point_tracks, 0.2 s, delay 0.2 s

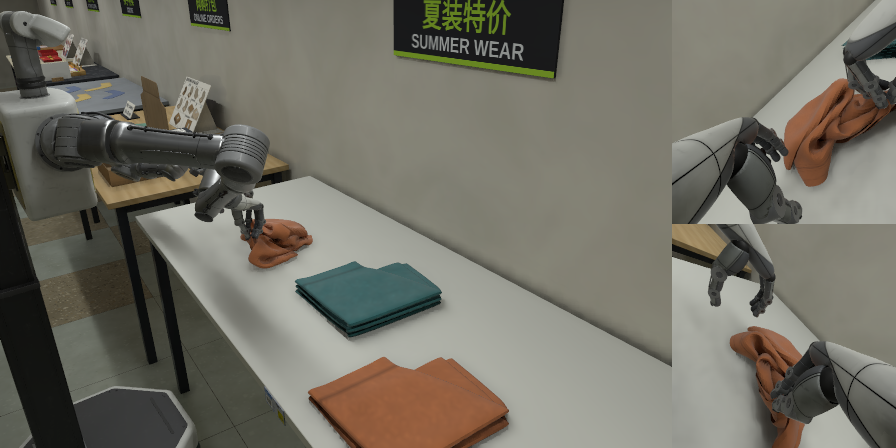R -258 29 1702, 8 90 44, 56 -40 73, 0, tips 17 43 135, 26 53 135, 7 55 135, -11 49 129. L -332 -54 1862, 8 91 41, -96 18 -21, 65, tips 12 -10 134, 25 -91 135, 6 -92 135, -11 -92 131. Base. Camera 1587, -4 -92 -40
0: (242.7, 195.9, 1.650)
1: (246.3, 234.2, 1.695)
2: (250.8, 231.5, 1.710)
3: (0.017, 0.043, 0.135)
4: (0.026, 0.053, 0.135)
5: (0.007, 0.055, 0.135)
6: (-0.011, 0.049, 0.129)
10: (227.4, 171.7, 1.813)
11: (220.2, 208.7, 1.853)
12: (246.1, 204.2, 1.871)
13: (0.012, -0.010, 0.134)
14: (0.025, -0.091, 0.135)
15: (0.006, -0.092, 0.135)
16: (-0.011, -0.092, 0.131)
base: (0.000, 0.000, 0.000)

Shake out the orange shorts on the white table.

0: (242.7, 195.9, 1.650)
1: (246.3, 234.2, 1.695)
2: (250.8, 231.4, 1.710)
3: (0.022, 0.080, 0.115)
4: (0.019, 0.031, 0.125)
5: (0.005, 0.046, 0.130)
10: (228.1, 173.1, 1.814)
11: (222.0, 209.9, 1.855)
12: (245.6, 205.8, 1.871)
13: (0.013, -0.015, 0.134)
14: (0.025, -0.086, 0.135)
15: (0.006, -0.086, 0.135)
16: (-0.011, -0.087, 0.131)
